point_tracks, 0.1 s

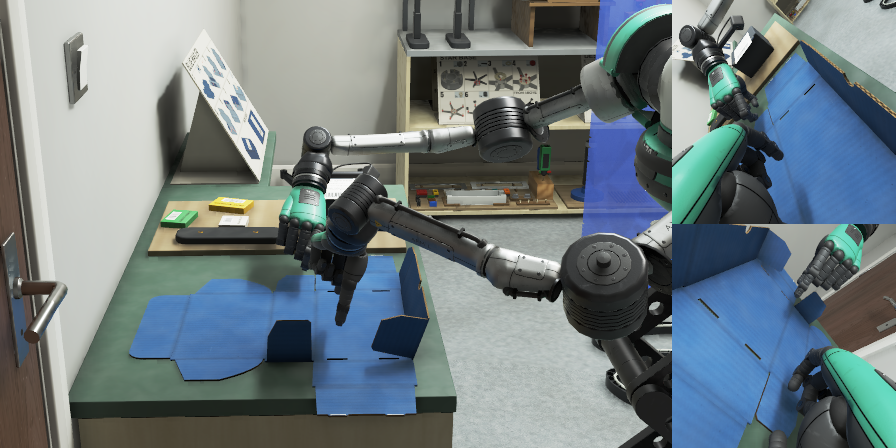R -54 76 1706, -20 97 15, 4 16 -99, 26, tips 16 18 107, 16 76 108, 7 43 74, -10 40 66, -22 39 60. L 6 111 1478, -18 90 39, 2 40 -92, 52, tips 15 -1 125, 15 -93 126, 6 -43 74, -10 -40 66, -22 -39 60. Base. Camera 682, -1 -94 -35
0: (316.5, 198.4, 1.687)
1: (302.5, 265.4, 1.728)
2: (302.6, 271.1, 1.683)
3: (0.016, 0.018, 0.107)
4: (0.016, 0.076, 0.108)
5: (0.007, 0.043, 0.074)
6: (-0.010, 0.040, 0.066)
7: (-0.022, 0.039, 0.060)
10: (354.9, 224.7, 1.431)
11: (339.9, 311.4, 1.445)
12: (338.9, 288.0, 1.511)
13: (0.015, -0.001, 0.125)
14: (0.015, -0.093, 0.126)
15: (0.006, -0.043, 0.074)
16: (-0.010, -0.040, 0.066)
17: (-0.022, -0.039, 0.060)
base: (0.000, 0.000, 0.000)

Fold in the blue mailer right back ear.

0: (316.4, 206.3, 1.691)
1: (302.3, 272.7, 1.734)
2: (302.4, 278.9, 1.687)
3: (0.016, 0.017, 0.107)
5: (0.007, 0.043, 0.073)
10: (362.2, 226.9, 1.432)
11: (348.2, 314.0, 1.444)
12: (346.7, 291.5, 1.510)
